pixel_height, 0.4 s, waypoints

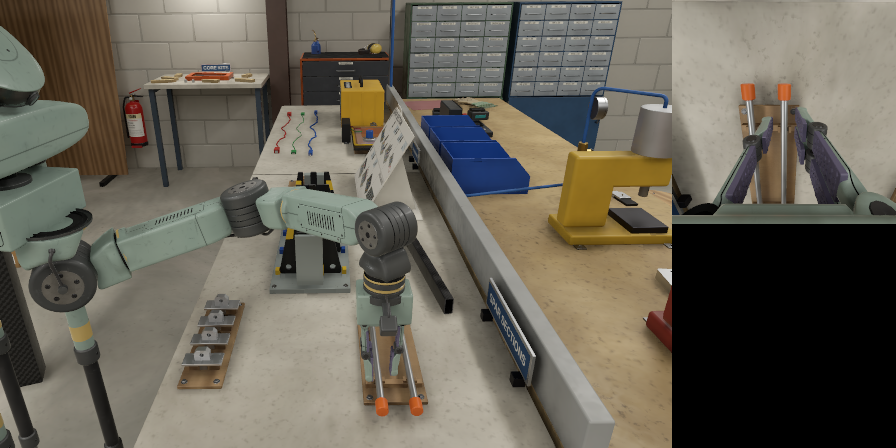R 70 559 677, 0 100 0, -100 0 -1, 28. Base. Camera 643, 0 41 91, 100 1 0

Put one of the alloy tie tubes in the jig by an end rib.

R379386034 B500500500
